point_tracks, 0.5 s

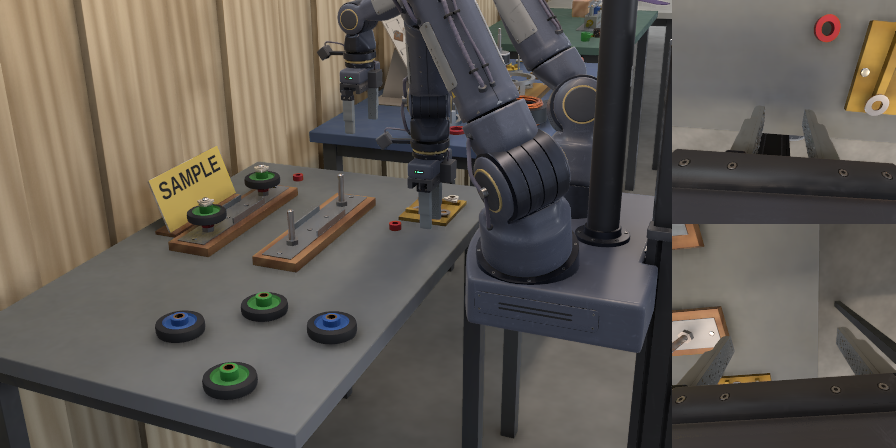R 56 -225 1899, 4 93 38, 44 -36 82, 110. L 176 -12 1620, 5 93 37, 44 -35 83, 40. Base. Camera 657, -4 -93 -38
0: (359.0, 65.0, 1.854)
1: (348.1, 127.6, 1.846)
2: (372.9, 112.2, 1.953)
10: (429.2, 154.6, 1.575)
11: (435.2, 210.8, 1.644)
12: (423.9, 222.1, 1.595)
base: (0.000, 0.000, 0.000)

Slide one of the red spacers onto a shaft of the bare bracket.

0: (359.1, 65.0, 1.854)
1: (348.2, 127.6, 1.846)
2: (372.9, 112.2, 1.953)
10: (419.5, 150.2, 1.590)
11: (425.8, 206.0, 1.660)
12: (414.4, 217.0, 1.610)
